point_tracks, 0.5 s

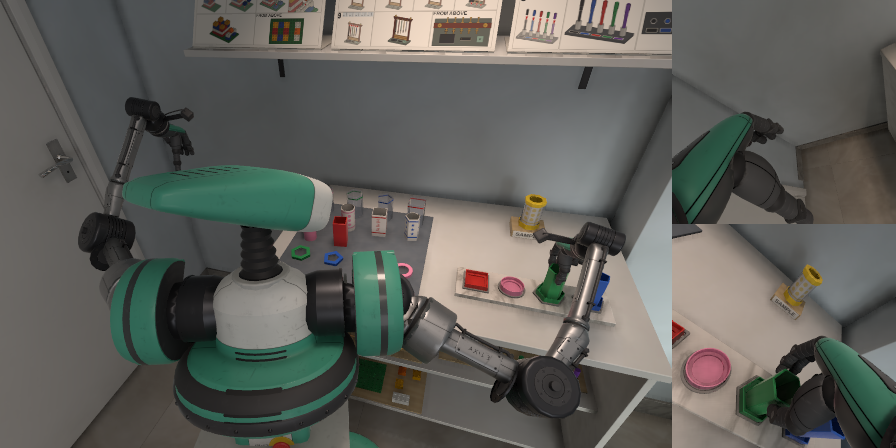R 560 124 949, 6 81 59, 31 -57 76, 37, tips 14 21 124, 24 72 125, 6 73 125, -10 43 56, -22 41 51. L -466 -196 1149, 5 81 59, 1 59 -81, 96, tips 15 12 123, 21 -106 124, 4 -106 125, -13 -107 122, -28 -104 102. Base. Camera 784, -5 -81 -59
0: (571.1, 234.7, 0.878)
1: (557.7, 279.8, 0.927)
2: (554.7, 264.7, 0.970)
3: (0.014, 0.021, 0.124)
4: (0.024, 0.072, 0.125)
5: (0.006, 0.073, 0.125)
6: (-0.010, 0.043, 0.056)
7: (-0.022, 0.041, 0.051)
10: (171.1, 121.1, 1.079)
11: (176.9, 167.8, 1.102)
12: (188.9, 150.8, 1.196)
13: (0.015, 0.012, 0.123)
14: (0.021, -0.106, 0.124)
15: (0.004, -0.106, 0.125)
16: (-0.013, -0.107, 0.122)
17: (-0.028, -0.104, 0.102)
base: (0.000, 0.000, 0.000)

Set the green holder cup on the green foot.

0: (571.0, 235.1, 0.879)
1: (557.8, 281.1, 0.925)
2: (554.5, 264.2, 0.973)
3: (0.014, 0.017, 0.124)
4: (0.024, 0.076, 0.126)
5: (0.006, 0.077, 0.125)
7: (-0.021, 0.041, 0.052)
10: (171.2, 121.3, 1.079)
11: (176.9, 168.0, 1.103)
12: (188.9, 150.9, 1.197)
